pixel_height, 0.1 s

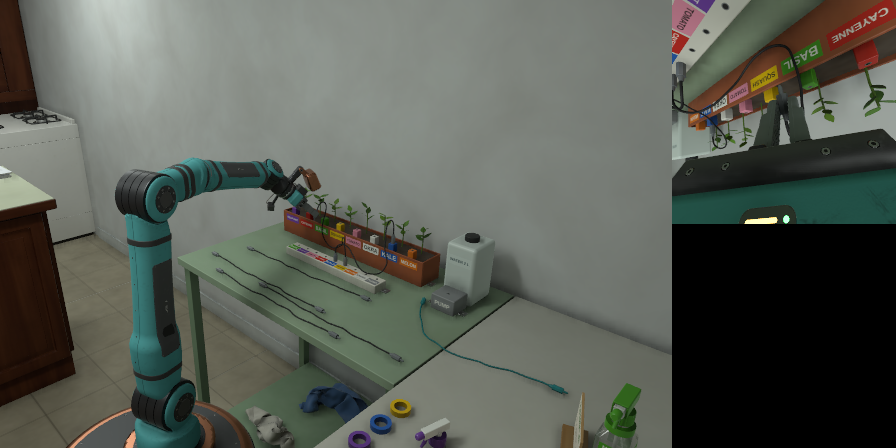R -71 666 1767, 68 69 24, -33 0 94, 12. Base. Camera 816, 0 37 93, 100 -1 0

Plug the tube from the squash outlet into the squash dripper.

R325212156508483480488 B500500500
